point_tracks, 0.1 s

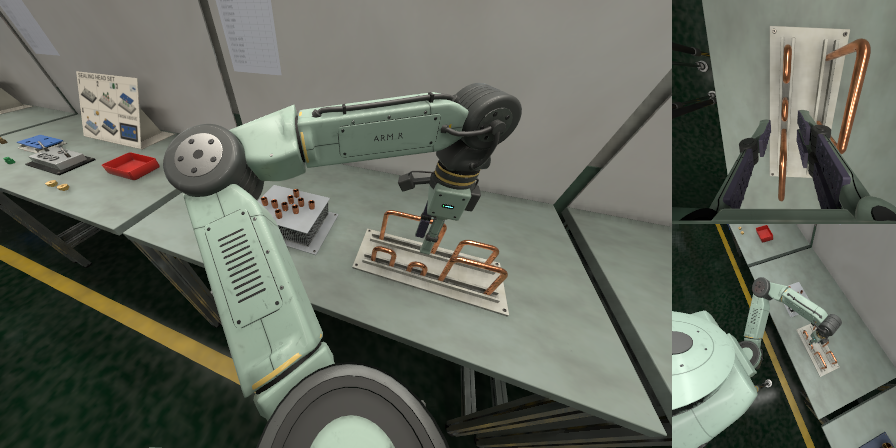R 193 31 474, -1 72 69, 32 -65 69, 33. Base. Camera 491, 0 -72 -70
0: (446.3, 191.2, 0.391)
1: (425.8, 247.0, 0.455)
2: (426.9, 229.4, 0.492)
base: (0.000, 0.000, 0.000)

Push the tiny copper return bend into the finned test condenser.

0: (449.0, 196.8, 0.399)
1: (428.4, 250.4, 0.465)
2: (430.2, 232.8, 0.501)
